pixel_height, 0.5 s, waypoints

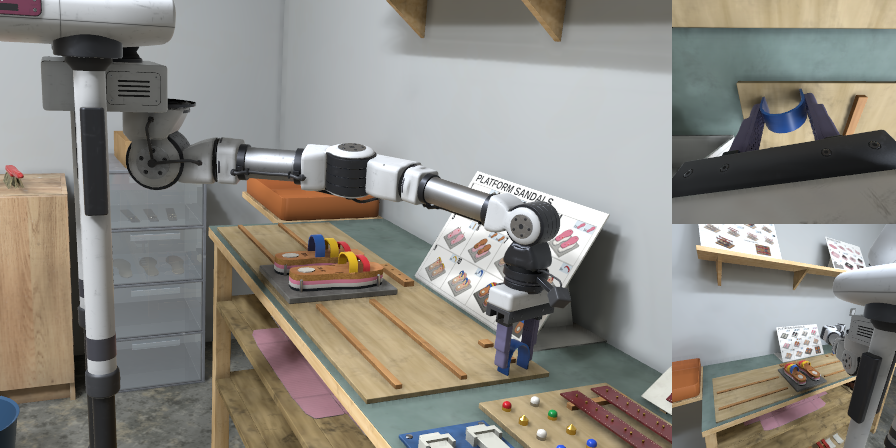R 317 473 1057, -1 100 0, -82 -1 -58, 50. Base. Camera 508, 1 25 97, 100 -6 0

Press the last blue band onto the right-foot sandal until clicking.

R508334065500495500491 B500500500
